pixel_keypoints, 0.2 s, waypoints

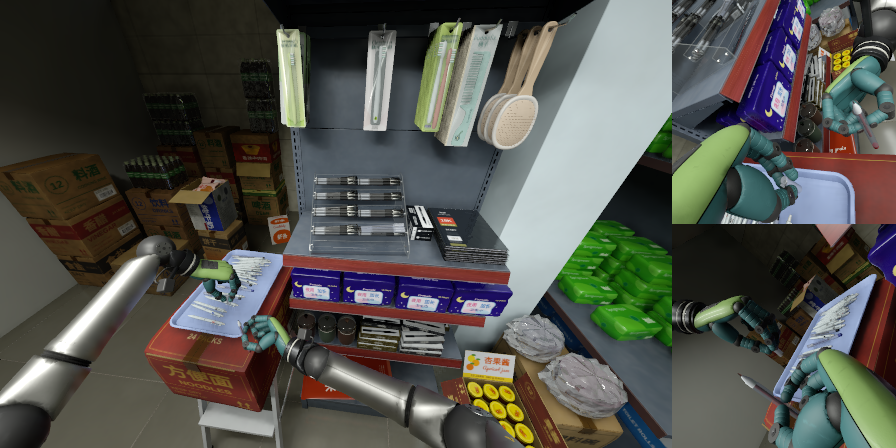R -253 294 612, -98 11 -17, -20 -53 82, 0, tips 19 36 106, 19 55 108, 7 45 63, -10 43 56, -22 41 51. L -315 210 668, 0 85 53, -90 23 -37, 2, tips 15 -38 124, 23 -54 125, 6 -55 125, -10 -42 58, -22 -42 52. Camera 1473, 0 -84 -53

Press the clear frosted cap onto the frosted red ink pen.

R446653502400672497401658508t501504498i501496498m500500500r500500500l500500500 L375546441384598449389595444t501492498i499504498m500505498r500500500l500500499
